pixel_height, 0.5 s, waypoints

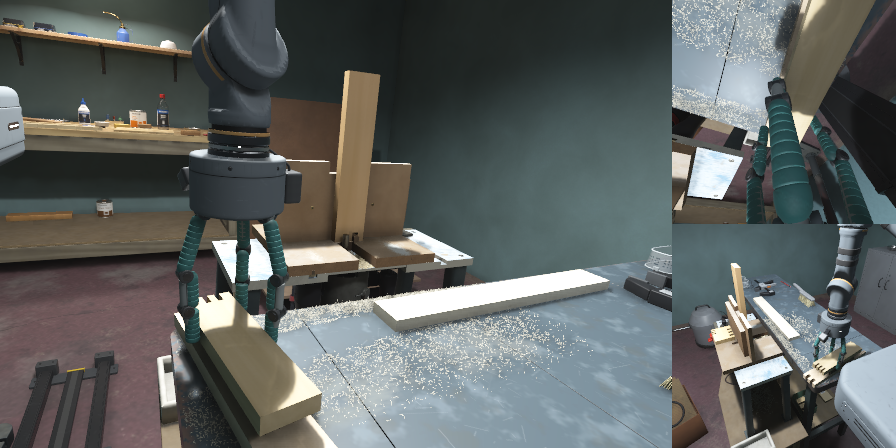R -99 248 424, 0 100 0, 9 0 -100, 84. Camera 265, 2 27 96, 100 -8 0

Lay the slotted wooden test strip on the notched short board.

R235336000500500500467
